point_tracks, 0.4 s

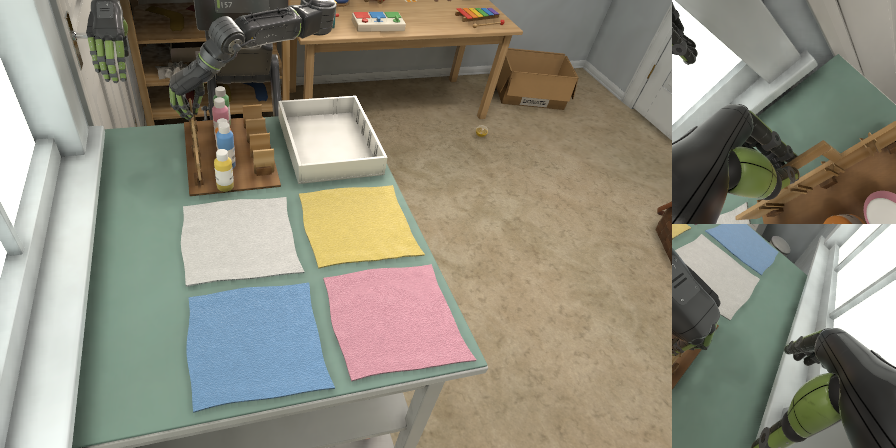R -500 -375 1214, -7 71 70, 18 70 -69, 96, tips 15 -12 123, 21 106 124, 4 106 125, -13 107 122, -28 104 102. L -365 -287 1302, -7 71 70, 97 -12 22, 0, tips 15 -38 125, 22 -52 126, 4 -53 124, -12 -53 121, -27 -47 109. Base. Camera 1682, 7 -71 -70
0: (109.7, 12.0, 1.129)
1: (124.2, 51.2, 1.254)
2: (119.1, 75.4, 1.174)
3: (0.015, -0.012, 0.123)
4: (0.021, 0.106, 0.124)
5: (0.004, 0.106, 0.125)
6: (-0.013, 0.107, 0.122)
7: (-0.028, 0.104, 0.102)
10: (182.9, 64.7, 1.218)
11: (193.6, 108.6, 1.304)
12: (185.4, 109.2, 1.299)
13: (0.015, -0.038, 0.125)
14: (0.022, -0.052, 0.126)
15: (0.004, -0.053, 0.124)
16: (-0.012, -0.053, 0.121)
17: (-0.027, -0.047, 0.109)
base: (0.000, 0.000, 0.000)

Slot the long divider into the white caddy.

0: (109.7, 11.9, 1.129)
1: (124.2, 51.2, 1.254)
2: (119.1, 75.4, 1.174)
10: (179.6, 41.5, 1.177)
11: (190.8, 88.4, 1.263)
12: (182.4, 89.0, 1.259)
13: (0.019, -0.072, 0.108)
14: (0.019, -0.031, 0.117)
15: (0.004, -0.046, 0.121)
16: (-0.012, -0.050, 0.120)
